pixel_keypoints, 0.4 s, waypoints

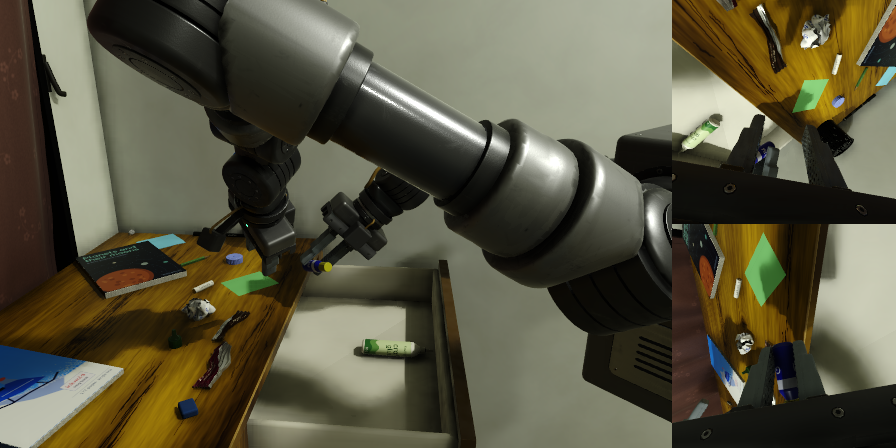R -39 66 930, -72 65 23, 68 61 41, 20. L -114 48 822, -12 56 82, -54 -73 42, 40. Camera 544, -2 -95 -32

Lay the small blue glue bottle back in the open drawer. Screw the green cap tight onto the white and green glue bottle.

R526509527479588508484589511 L367498494352584457391596482
